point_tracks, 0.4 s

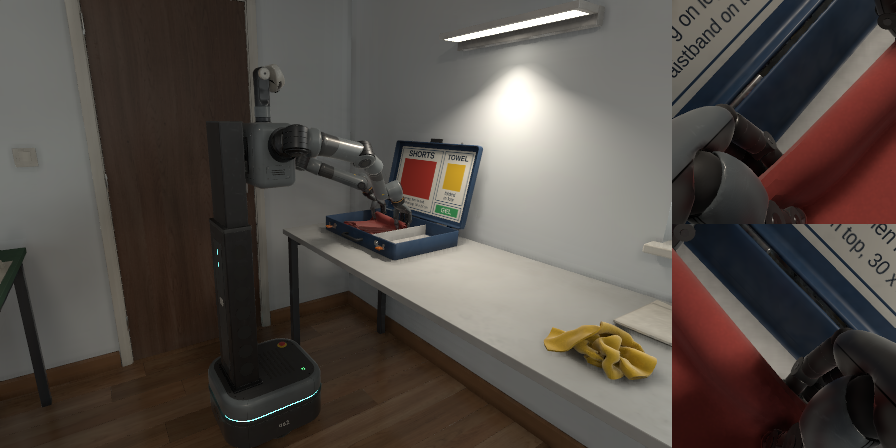R 321 11 1984, -10 97 20, 72 -7 70, 12, tips 17 34 123, 25 62 125, 6 63 125, -14 62 121. L 227 -38 2148, -8 98 19, -97 -4 -25, 13, tips 17 -33 123, 25 -63 124, 6 -63 124, -14 -63 121. Base. Camera 561, 0 -97 -26
0: (401.3, 201.9, 1.959)
1: (396.2, 225.4, 1.972)
2: (400.0, 224.9, 1.995)
3: (0.017, 0.034, 0.123)
4: (0.025, 0.062, 0.125)
5: (0.006, 0.063, 0.125)
6: (-0.014, 0.062, 0.121)
10: (378.6, 194.5, 2.125)
11: (373.4, 216.0, 2.144)
12: (379.1, 216.2, 2.152)
13: (0.017, -0.033, 0.123)
14: (0.025, -0.063, 0.124)
15: (0.006, -0.063, 0.124)
16: (-0.014, -0.063, 0.121)
base: (0.000, 0.000, 0.000)

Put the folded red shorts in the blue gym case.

0: (401.6, 201.7, 1.960)
1: (395.8, 225.3, 1.970)
2: (401.2, 224.5, 2.002)
3: (0.017, 0.027, 0.123)
4: (0.025, 0.067, 0.125)
5: (0.006, 0.067, 0.125)
6: (-0.014, 0.066, 0.121)
10: (378.9, 194.3, 2.124)
11: (372.4, 215.8, 2.142)
12: (381.0, 216.1, 2.154)
13: (0.017, -0.024, 0.123)
14: (0.025, -0.069, 0.124)
15: (0.006, -0.069, 0.124)
16: (-0.015, -0.070, 0.121)
